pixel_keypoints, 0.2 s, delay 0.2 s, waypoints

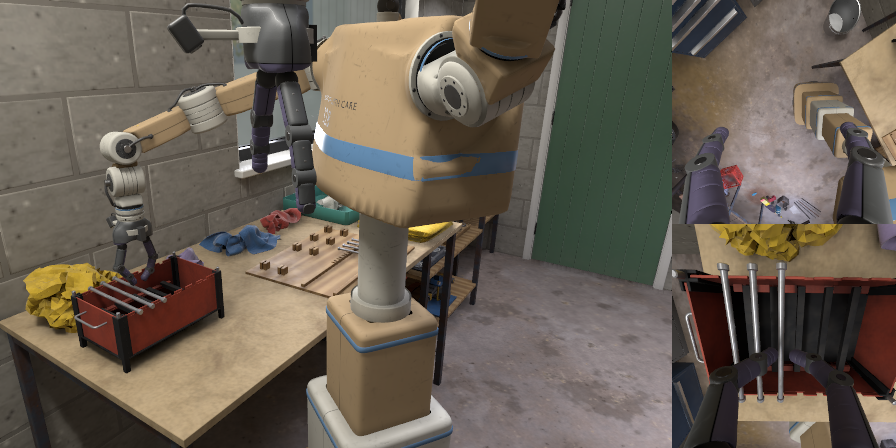R -465 125 1147, -2 94 34, 58 -27 77, 12, tips 0 -15 146, 0 14 146. L -53 -46 460, -1 94 34, -39 -31 87, 126, tips 0 75 146, 0 -74 147. Base. Camera 672, 1 -94 -34

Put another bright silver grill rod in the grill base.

R329482566326551566342546561t500500500i500500500 L439225502424404501469456501 B499500500
